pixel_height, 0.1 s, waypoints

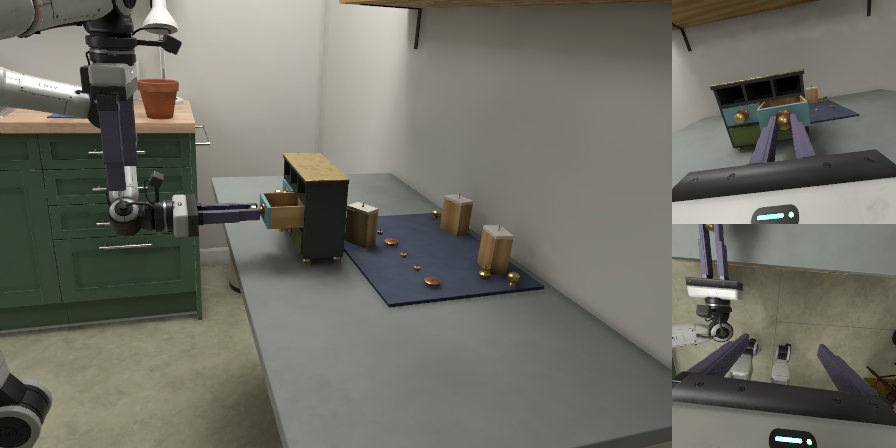R -327 237 803, 0 100 0, 22 0 -97, 128. L -158 389 1058, 96 0 29, 29 2 -96, 23. Base. Camera 497, 2 36 93, 100 -6 0

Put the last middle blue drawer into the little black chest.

R123168262 L256211108500500501489 B500500500
